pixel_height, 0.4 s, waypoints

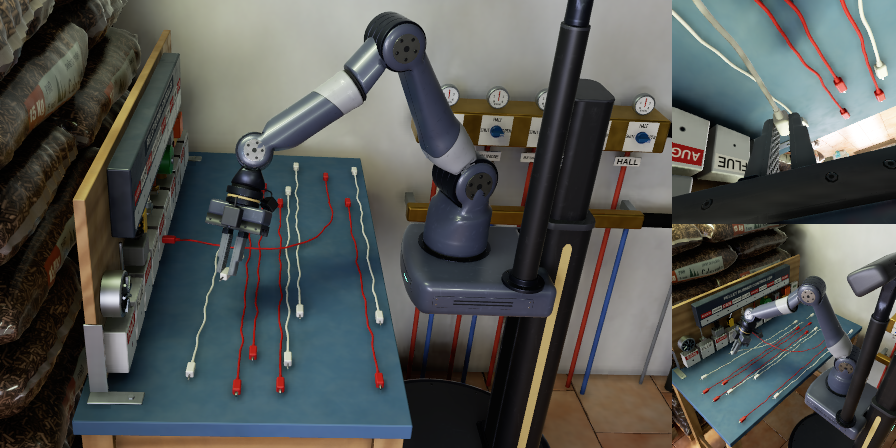R -153 786 1275, -17 86 -49, 95 0 -32, 13. Base. Camera 900, 3 47 88, 100 -6 0

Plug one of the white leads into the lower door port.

R221265127499534501487 B500500500
